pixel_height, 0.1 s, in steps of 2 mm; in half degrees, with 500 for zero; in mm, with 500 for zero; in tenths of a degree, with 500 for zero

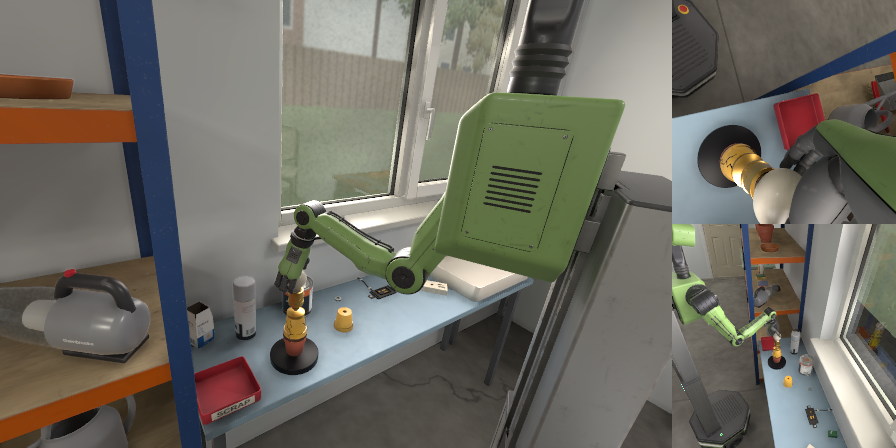R -80 515 859, -2 78 62, -41 56 -72, 66, tips 15 6 124, 21 87 125, 3 87 125, -13 87 121. Base. Camera 812, 3 36 93, 100 -7 0

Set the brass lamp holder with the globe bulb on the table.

R296277149490553514501t500500500i500500500m500500500r500500500 B500500500
